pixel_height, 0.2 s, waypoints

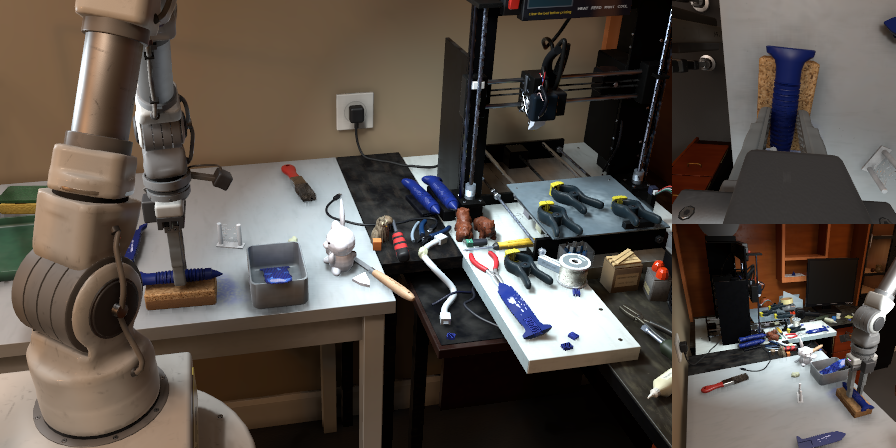R -254 625 973, 0 100 0, -15 0 99, 27. Camera 675, -1 49 87, 100 1 0

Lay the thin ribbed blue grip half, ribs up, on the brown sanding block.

R180274042500500500498
